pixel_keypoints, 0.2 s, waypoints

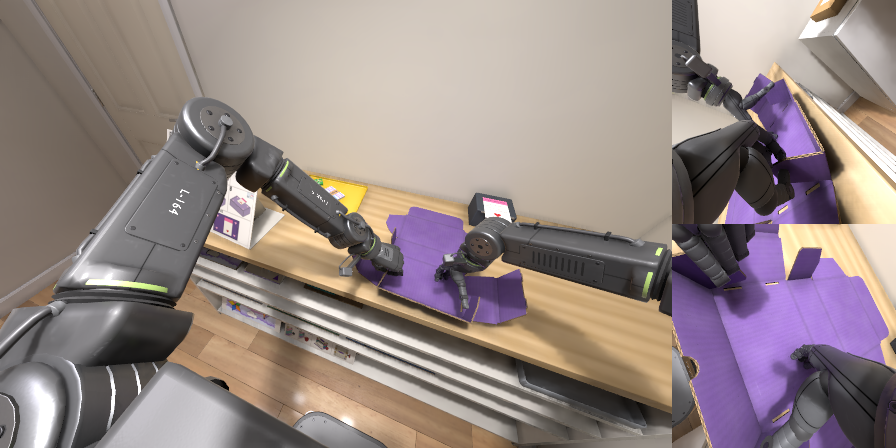R 294 178 577, 3 97 23, -3 -22 97, 81, tips 13 -26 94, 17 104 95, 3 111 93, -10 105 93, -24 101 75. L 141 131 604, 15 53 84, -96 -13 25, 0, tips 11 -30 89, 17 -42 91, 6 -37 54, -8 -34 48, -18 -34 44. Base. Camera 568, 0 -72 -69

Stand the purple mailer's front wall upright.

R614540525623622509603594510t500501500i500501500m501502502r500501499l500500500 L552543546545569540556572537t506488495i502511493m500499499r500500500l500499499 B500500500
